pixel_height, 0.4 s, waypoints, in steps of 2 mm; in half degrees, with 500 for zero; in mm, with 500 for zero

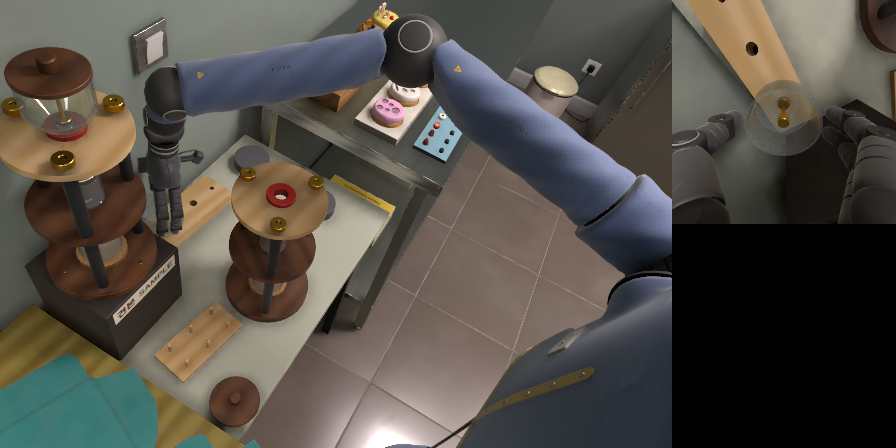R -230 951 759, -9 99 -4, 41 0 -91, 109, tips 0 -67 177, 15 65 179, -15 65 178. Camera 1816, 14 77 62, 98 -18 0

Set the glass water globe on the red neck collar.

R161205433500500501489t500506500i500496500m500495500
